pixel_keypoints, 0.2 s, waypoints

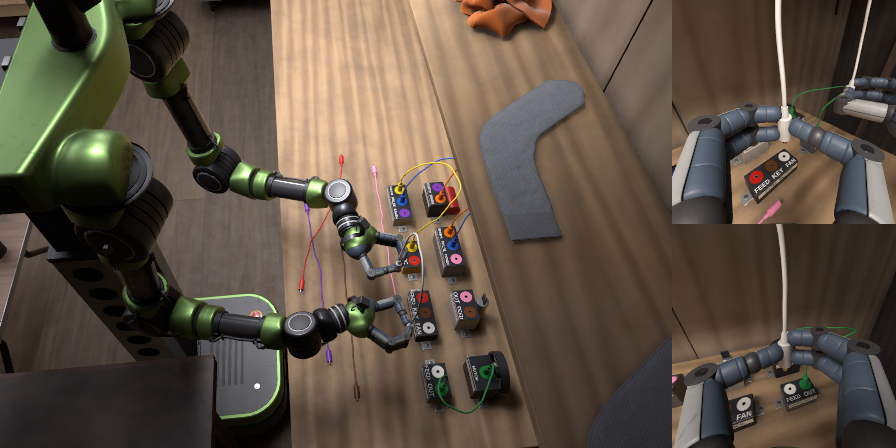R 164 220 1131, 98 19 -11, -22 77 -60, 3, tips 0 -9 124, 12 11 130, -12 12 131. L 150 98 1219, 80 50 -32, -60 70 -40, 5, tips 0 12 128, 12 -10 130, -12 -10 130. Base. Camera 1284, 0 -57 -82

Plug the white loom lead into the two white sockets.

R521644520575656519574667522t500519485i500480486m500478485 L521531519561575521565567518t500484490i500516489m500516489 B500501500
